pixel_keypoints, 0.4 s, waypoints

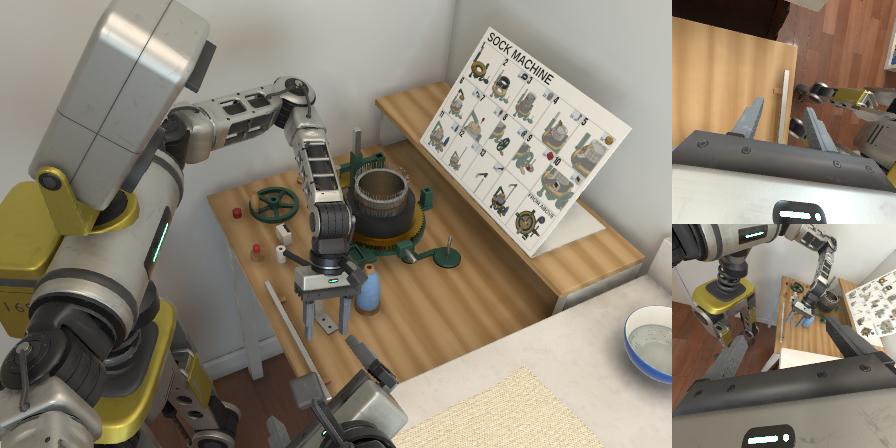R -20 174 672, -28 -23 93, 70 -71 3, 110. L -18 193 1152, -4 95 31, -93 8 -37, 56. Base. Camera 1061, 0 -72 -69

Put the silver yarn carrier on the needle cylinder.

R514836501 L492565500 B500500541
